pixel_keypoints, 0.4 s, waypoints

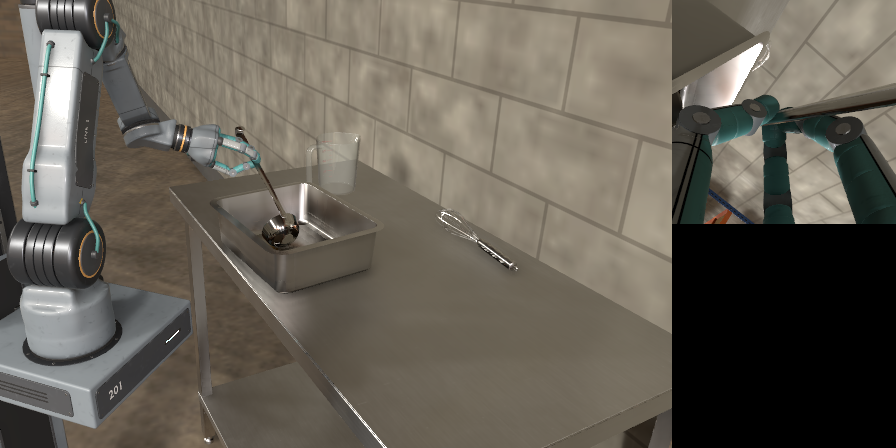R -185 -152 1407, 91 21 36, 29 -94 -20, 1, tips 0 -13 146, -2 2 143, -9 -4 145. Camera 604, 2 -92 -40

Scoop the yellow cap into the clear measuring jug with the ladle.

R362377511411414514418378509t498533474i491474484m537485465
